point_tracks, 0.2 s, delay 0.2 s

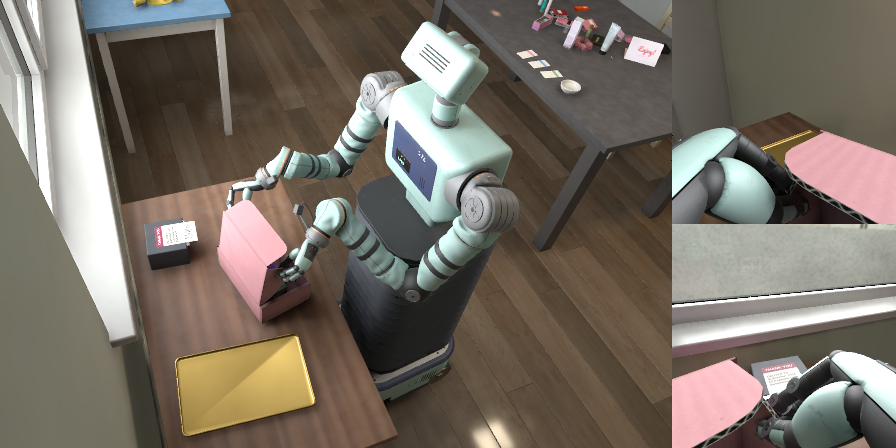R -278 -28 1475, -31 95 9, -93 -32 17, 0, tips 17 31 105, 23 44 106, 4 41 105. L -140 123 1360, -76 46 46, -6 -75 66, 0, tips 15 -33 104, 16 -46 106, 4 -43 105. Base. Camera 1302, 8 -65 -75
0: (246.1, 170.9, 1.465)
1: (236.7, 214.0, 1.474)
2: (230.1, 211.7, 1.477)
3: (0.017, 0.031, 0.105)
4: (0.023, 0.044, 0.106)
5: (0.004, 0.041, 0.105)
10: (314.8, 250.9, 1.306)
11: (279.4, 268.6, 1.367)
12: (279.4, 275.1, 1.354)
13: (0.015, -0.033, 0.104)
14: (0.016, -0.046, 0.106)
15: (0.004, -0.043, 0.105)
base: (0.000, 0.000, 0.000)

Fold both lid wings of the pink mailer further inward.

0: (257.7, 174.6, 1.496)
1: (248.7, 216.9, 1.504)
2: (242.2, 214.7, 1.507)
3: (0.015, 0.048, 0.098)
4: (0.016, 0.030, 0.100)
5: (0.003, 0.039, 0.103)
10: (323.9, 250.5, 1.341)
11: (289.2, 267.1, 1.404)
12: (289.2, 273.4, 1.391)
13: (0.013, -0.047, 0.098)
14: (0.016, -0.032, 0.100)
15: (0.004, -0.038, 0.102)
